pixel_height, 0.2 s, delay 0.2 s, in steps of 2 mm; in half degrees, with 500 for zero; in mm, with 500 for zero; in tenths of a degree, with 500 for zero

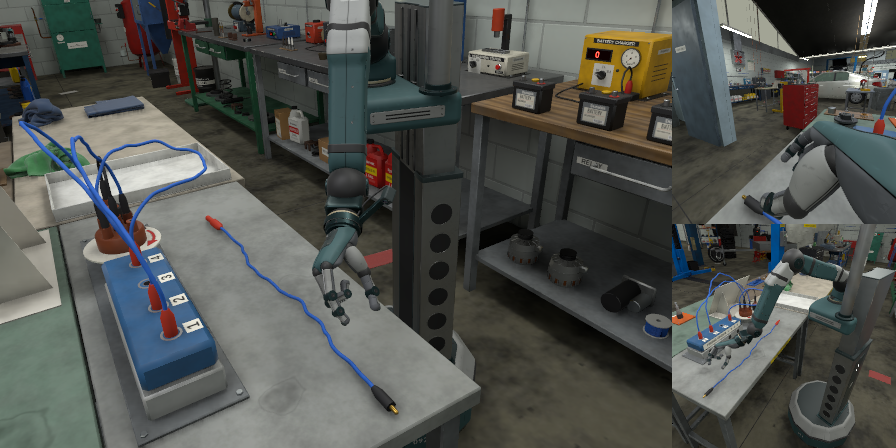R 9 466 631, 40 70 -59, -73 -16 -67, 32, tips 15 14 124, 15 79 126, 7 43 74. Base. Camera 1414, -2 45 89, 100 5 0

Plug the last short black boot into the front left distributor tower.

R383353441495505481499t500499500i500500500m500500500 B500500500
